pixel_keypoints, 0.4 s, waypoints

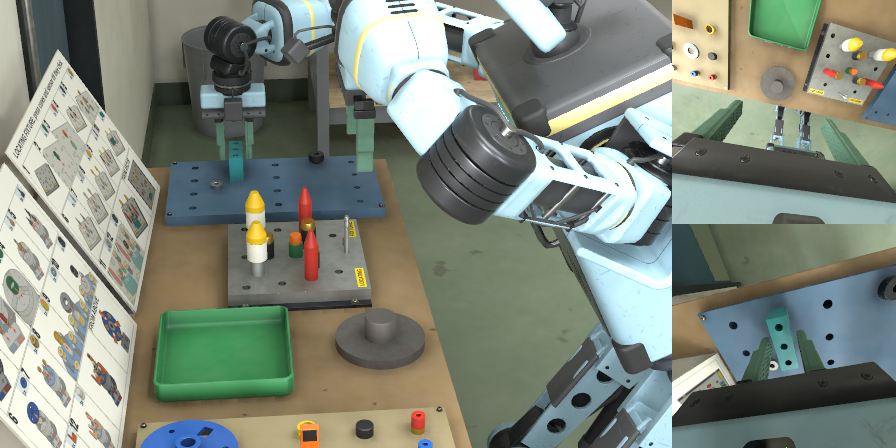R -179 -129 2001, 0 89 47, 100 -4 8, 36. L 30 -104 1436, 0 89 46, -9 -46 88, 110. Base. Camera 855, 0 -89 -46

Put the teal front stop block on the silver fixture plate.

R397303502385398502416396502 L523244500 B500500500
